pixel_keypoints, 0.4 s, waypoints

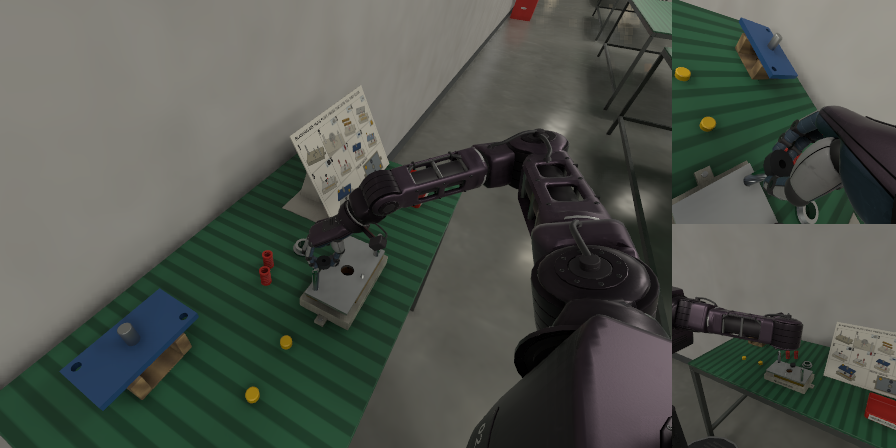R -24 78 679, -4 72 69, -100 -4 -2, 21, tips 12 23 104, 20 57 105, 5 56 105, -9 35 47, -18 36 43. Base. Camera 1493, 5 -72 -69

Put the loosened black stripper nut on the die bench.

R426578539437633527426625539t503522492i499489497m500491497r500500500l500500500 B500500500
